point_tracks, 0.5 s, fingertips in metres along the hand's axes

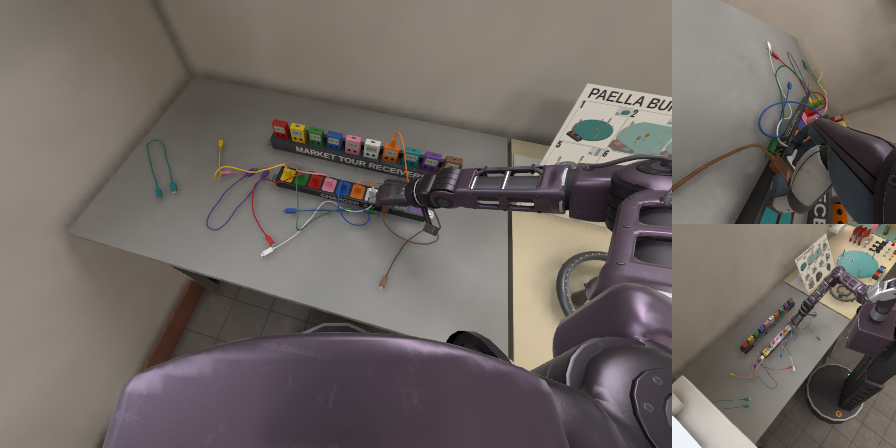R 128 -44 692, 5 19 98, -97 -23 9, 16, tips 14 19 90, 14 59 91, 5 36 62, -8 34 55, -18 33 50. Base. Head 0 63. Camera 1432, 0 -45 -89
0: (392.2, 191.6, 0.575)
1: (391.5, 207.4, 0.691)
2: (377.8, 204.4, 0.694)
3 thumb: (0.014, 0.019, 0.090)
4 index: (0.014, 0.059, 0.091)
5 middle: (0.005, 0.036, 0.062)
6 ring: (-0.008, 0.034, 0.055)
7 little: (-0.018, 0.033, 0.050)
base: (0.000, 0.000, 0.000)
head: (-0.001, 1.099)

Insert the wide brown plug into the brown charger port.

0: (391.6, 193.6, 0.581)
1: (390.7, 208.9, 0.697)
2: (377.6, 205.9, 0.700)
3 thumb: (0.014, 0.022, 0.090)
4 index: (0.014, 0.057, 0.091)
7 little: (-0.017, 0.033, 0.050)
head: (0.002, 1.098)
